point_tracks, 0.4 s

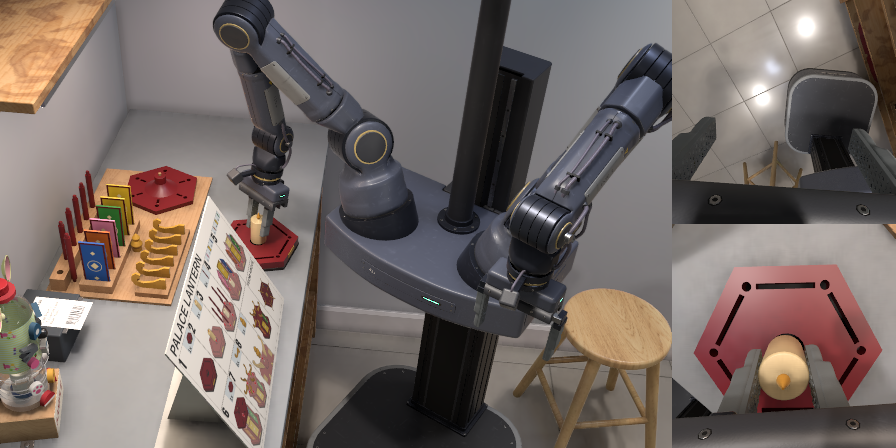R -174 5 1963, -18 85 49, -71 -46 54, 34. L 282 175 1390, -5 78 62, -82 -39 43, 110. Base. Camera 1292, 5 -78 -62
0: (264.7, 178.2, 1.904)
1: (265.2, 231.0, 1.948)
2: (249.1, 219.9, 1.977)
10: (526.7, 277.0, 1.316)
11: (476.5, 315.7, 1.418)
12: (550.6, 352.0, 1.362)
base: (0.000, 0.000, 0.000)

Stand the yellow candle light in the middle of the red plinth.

0: (264.5, 179.4, 1.905)
1: (259.8, 228.4, 1.959)
2: (253.9, 224.3, 1.970)
10: (526.4, 277.3, 1.315)
11: (476.2, 315.9, 1.418)
12: (550.3, 352.3, 1.362)
base: (0.000, 0.000, 0.001)
